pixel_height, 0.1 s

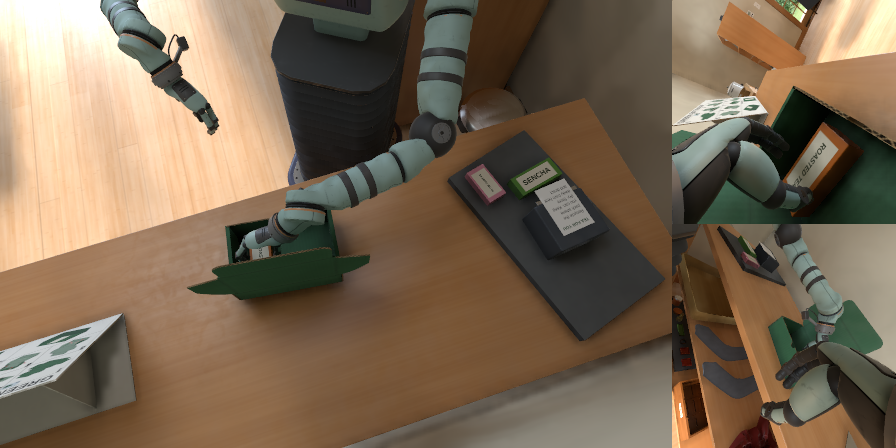R -319 831 551, 3 99 -13, 73 -11 -67, 29, tips 13 18 105, 18 60 105, 3 60 105. L -194 919 263, -8 96 -26, 98 12 14, 50, tips 14 -8 104, 17 -71 105, 3 -71 105. Base. Camera 983, -3 94 34, 100 3 0

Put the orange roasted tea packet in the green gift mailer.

R206122151500500500501t500500500i500499500m500500500 L266249105500500500519t500512500i500488500m500488500 B500500500
